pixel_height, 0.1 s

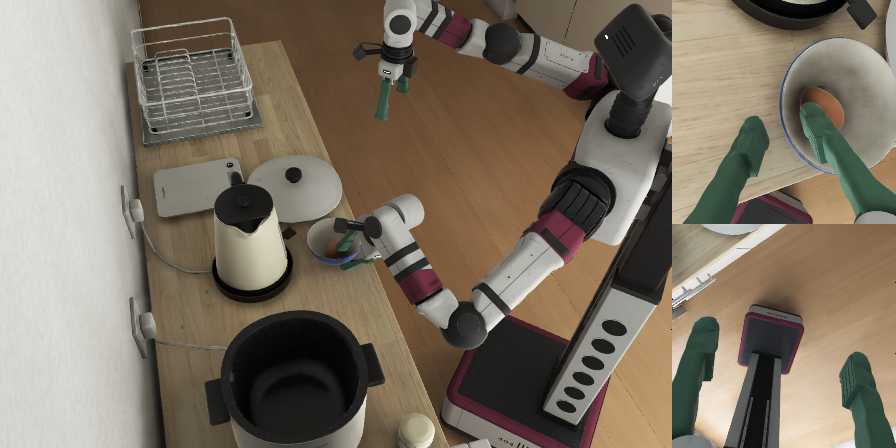R 134 872 1167, 0 100 0, 49 0 87, 100. L 29 1055 862, -50 85 19, -25 -35 90, 29. Camera 1126, 0 74 67, 100 -1 0

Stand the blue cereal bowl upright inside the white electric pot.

R391100255 L343258055500500500497
